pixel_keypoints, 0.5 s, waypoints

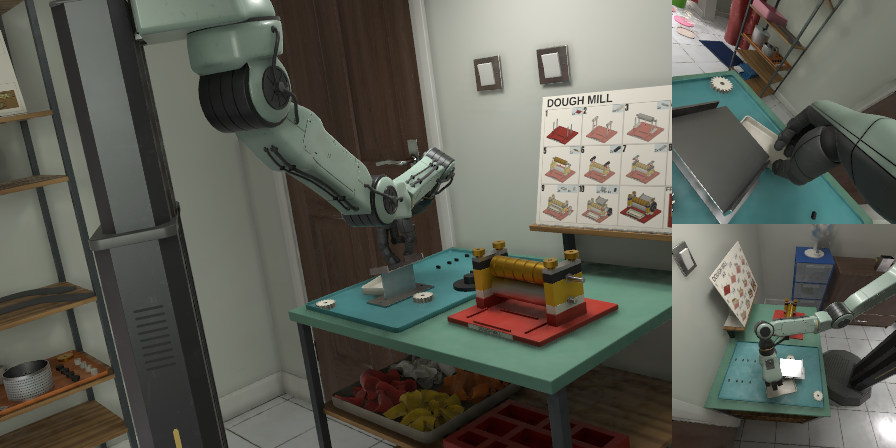R 161 88 1833, 14 97 21, -81 -1 58, 14, tips 19 40 149, 31 73 150, 8 73 150, -13 48 80. Base. Camera 1300, -16 -97 -20

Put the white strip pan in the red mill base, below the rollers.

R559505504569574505561573502t500500500i500499500m500500500r500500500 B500500500
